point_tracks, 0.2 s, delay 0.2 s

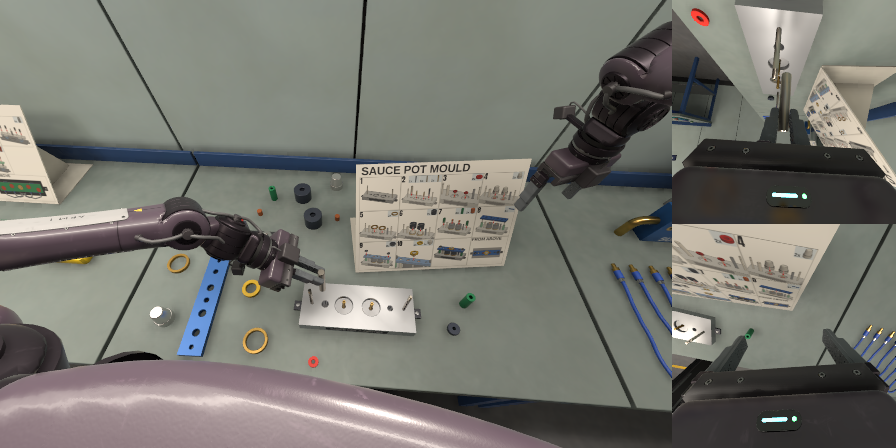R 439 -54 586, 0 59 81, 96 -23 16, 110. L -40 112 610, 76 42 50, 7 -81 58, 15. Base. Camera 1579, 0 -58 -81
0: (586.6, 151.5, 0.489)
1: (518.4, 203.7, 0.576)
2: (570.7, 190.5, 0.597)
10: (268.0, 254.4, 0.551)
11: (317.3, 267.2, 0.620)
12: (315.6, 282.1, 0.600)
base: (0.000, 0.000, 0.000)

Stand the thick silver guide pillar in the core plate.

0: (586.5, 151.6, 0.489)
1: (518.3, 203.7, 0.576)
2: (570.7, 190.6, 0.597)
10: (272.2, 270.7, 0.571)
11: (319.5, 283.0, 0.638)
12: (318.3, 294.1, 0.623)
